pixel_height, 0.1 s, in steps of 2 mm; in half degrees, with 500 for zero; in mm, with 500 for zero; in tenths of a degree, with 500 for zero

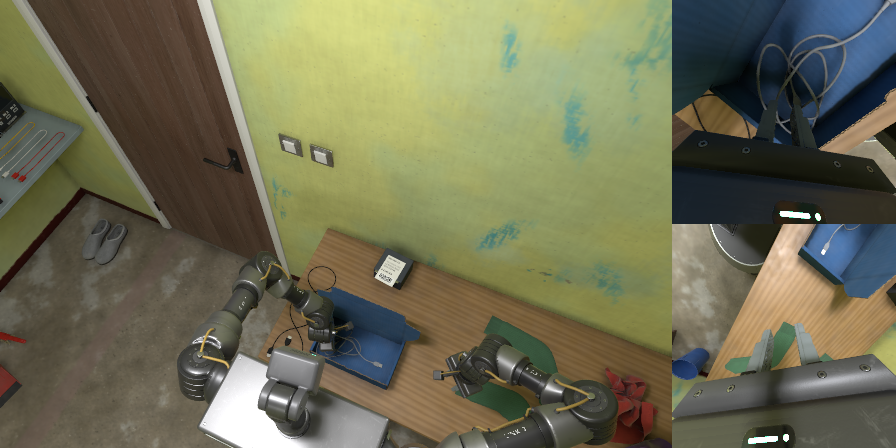R 271 1470 359, -15 99 6, -35 -11 93, 30. L -97 1721 580, 10 97 22, 3 22 -97, 20. Base. Camera 1793, -4 85 52, 100 5 0

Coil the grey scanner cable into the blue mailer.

R452380161 L331336027503501499500 B500500500
